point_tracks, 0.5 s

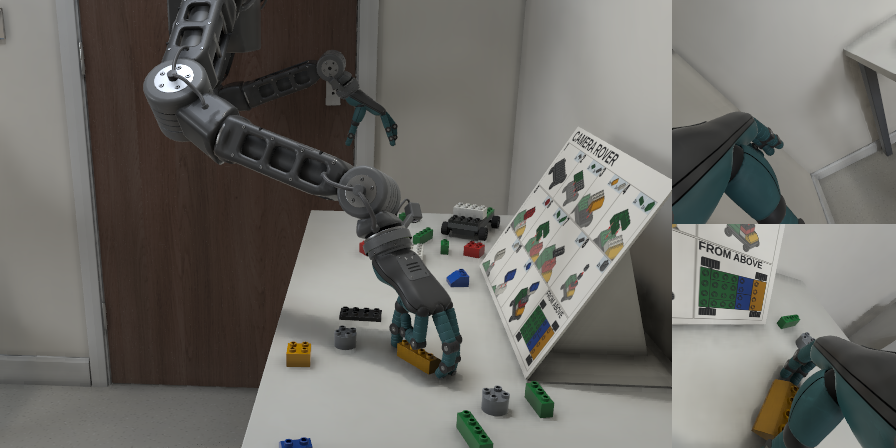R 113 171 943, -3 95 30, 59 26 -77, 80, tips 15 -1 125, 24 94 125, 6 94 125, -10 40 66. L 92 -219 1873, -1 96 29, -100 1 -6, 96, tips 15 12 123, 21 -106 124, 4 -106 125, -13 -107 122. Base. Camera 449, 1 -96 -29
0: (426.2, 267.0, 0.907)
1: (395.5, 337.0, 0.981)
2: (446.6, 366.6, 0.905)
3: (0.015, -0.001, 0.125)
4: (0.024, 0.094, 0.125)
5: (0.006, 0.094, 0.125)
6: (-0.010, 0.040, 0.066)
10: (370.6, 94.5, 1.838)
11: (347.8, 140.4, 1.869)
12: (391.4, 140.2, 1.876)
13: (0.015, 0.012, 0.123)
14: (0.021, -0.106, 0.124)
15: (0.004, -0.106, 0.125)
16: (-0.013, -0.107, 0.122)
base: (0.000, 0.000, 0.000)

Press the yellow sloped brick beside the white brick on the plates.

0: (426.1, 266.2, 0.907)
1: (398.0, 337.8, 0.977)
2: (443.8, 364.2, 0.909)
3: (0.015, 0.004, 0.125)
4: (0.024, 0.087, 0.125)
5: (0.006, 0.087, 0.125)
10: (370.6, 94.6, 1.838)
11: (347.8, 140.4, 1.869)
12: (391.4, 140.3, 1.876)
